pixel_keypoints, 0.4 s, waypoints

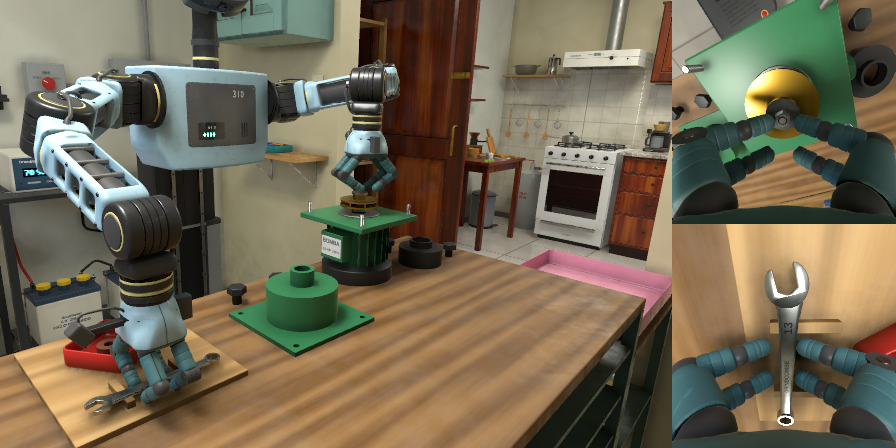R -228 216 599, -2 97 25, -72 -19 67, 22, tips 19 -19 109, 19 19 109, -19 18 109, -19 -18 109. L 59 -62 993, -2 97 25, 93 -7 37, 16, tips 18 16 109, 19 -16 109, -19 -17 109, -19 17 109. Base. Camera 1253, 3 -97 -25

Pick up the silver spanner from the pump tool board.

R314622500327762503314743497t500500500i500500499m500500499r500500500 L529369500534455499520455501t500497500i500503500m500503500r500497500 B500500500
